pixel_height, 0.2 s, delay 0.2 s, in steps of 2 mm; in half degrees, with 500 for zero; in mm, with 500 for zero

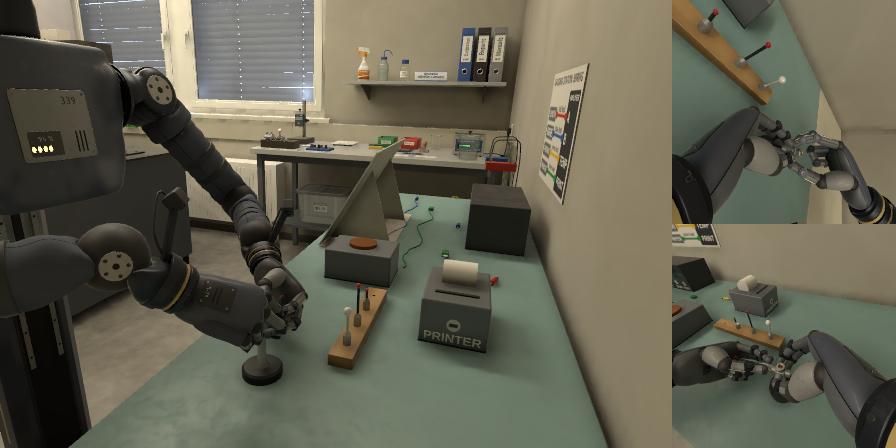R -105 312 522, 12 78 61, 98 0 -20, 19, tips 15 30 124, 24 63 125, 6 64 125, -10 43 56, -22 42 50. L -93 313 556, -21 0 -98, -82 -54 17, 7, tips 15 -35 124, 24 -54 125, 6 -60 125, -10 -41 57, -22 -41 52. Camera 1244, 1 29 96, 100 -2 0

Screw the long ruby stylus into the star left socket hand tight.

R257324466500500500485t501513496i499493498m499495498r500500500l501499500 L269313465523500603501t500500500i500497500m500501500r500500500l501500500
